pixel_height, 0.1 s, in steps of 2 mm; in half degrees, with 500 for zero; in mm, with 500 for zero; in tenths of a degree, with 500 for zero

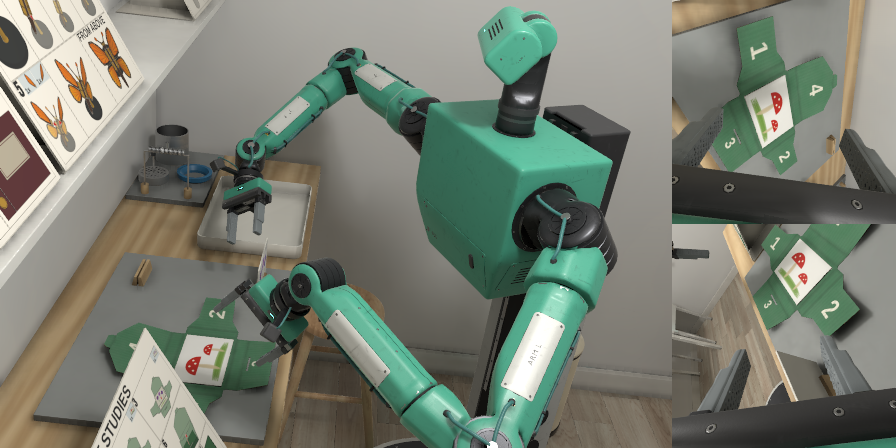R -118 868 1512, 4 52 -85, -76 57 31, 66. L -81 839 1110, -58 77 28, -68 -64 35, 110. Base. Camera 1840, 5 48 88, 99 -10 0

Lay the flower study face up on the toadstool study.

R252223489495494517500 L241332500 B500500500
